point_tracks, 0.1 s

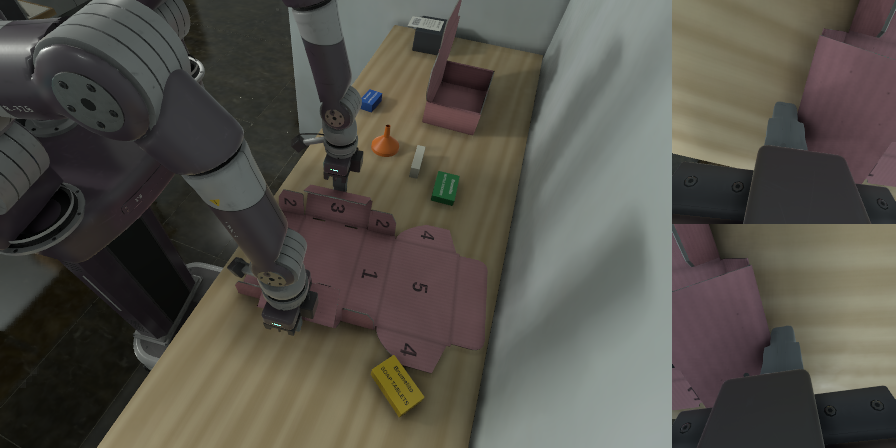R -77 177 676, -1 60 80, -26 77 -58, 0. L 10 -81 870, 0 60 80, -26 77 -58, 0. Base. Camera 714, 0 -60 -80
0: (285.7, 291.2, 0.580)
1: (294.1, 316.8, 0.682)
2: (290.4, 327.1, 0.670)
10: (339.6, 148.6, 0.774)
11: (338.2, 191.0, 0.864)
12: (340.4, 184.8, 0.876)
base: (0.000, 0.000, 0.000)

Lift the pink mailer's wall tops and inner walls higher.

0: (278.2, 308.9, 0.559)
1: (288.2, 332.3, 0.661)
2: (284.2, 343.4, 0.649)
10: (343.2, 137.3, 0.790)
11: (341.5, 180.3, 0.880)
12: (343.6, 174.2, 0.892)
